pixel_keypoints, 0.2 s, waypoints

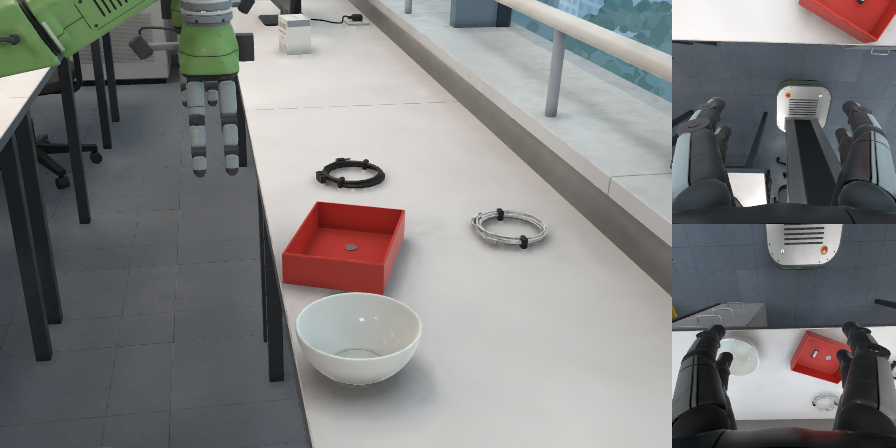R -150 -99 978, -1 91 42, -16 -41 90, 126, tips 18 -74 147, 18 74 147, -18 74 147, -18 -74 147. L -213 -217 1234, -1 91 42, 16 41 -90, 126, tips 18 74 147, 18 -74 147, -18 -74 147, -18 74 147. Camera 565, 1 -91 -42

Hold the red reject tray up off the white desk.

R375237501385408508376357494t500512500i500489500m500489500r500511500 L363180498370314503365282492t500488500i500512500m500512500r500488500
